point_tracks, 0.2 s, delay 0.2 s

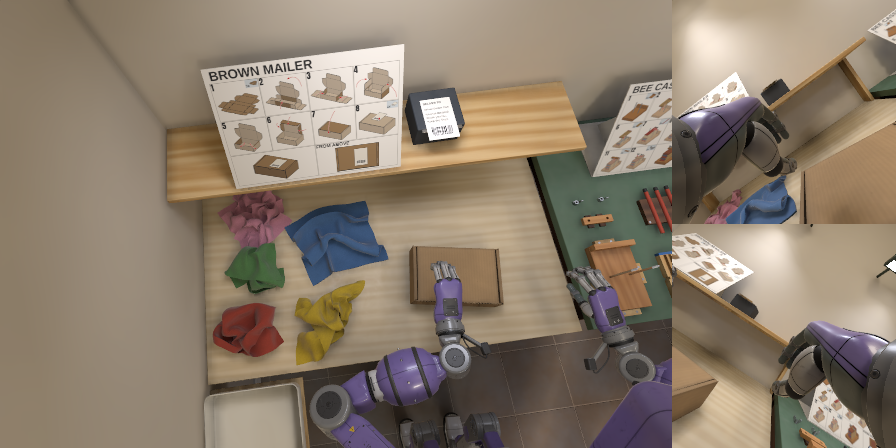R 596 144 1016, -22 -49 84, -19 -83 -53, 30, tips 14 25 124, 21 69 126, 4 69 126, -12 70 122. L 274 134 1034, -2 -37 93, 0 93 37, 34, tips 15 -22 124, 21 -71 125, 4 -72 125, -12 -70 122. Base. Camera 1216, -1 -32 -95
0: (608.9, 312.5, 0.915)
1: (570.1, 287.5, 1.029)
2: (572.5, 272.8, 1.003)
3: (0.014, 0.025, 0.124)
4: (0.021, 0.069, 0.126)
5: (0.004, 0.069, 0.126)
6: (-0.012, 0.070, 0.122)
10: (455.9, 301.0, 0.923)
11: (440.8, 284.5, 1.044)
12: (442.9, 266.0, 1.024)
13: (0.015, -0.022, 0.124)
14: (0.021, -0.071, 0.125)
15: (0.004, -0.072, 0.125)
16: (-0.012, -0.070, 0.122)
base: (0.000, 0.000, 0.000)

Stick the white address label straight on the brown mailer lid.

0: (609.0, 312.5, 0.915)
1: (570.1, 287.5, 1.029)
2: (572.5, 272.7, 1.003)
3: (0.014, 0.024, 0.124)
10: (463.5, 273.7, 0.895)
11: (446.3, 249.1, 1.008)
12: (448.8, 233.4, 0.980)
13: (0.015, -0.027, 0.123)
14: (0.021, -0.068, 0.125)
15: (0.004, -0.070, 0.125)
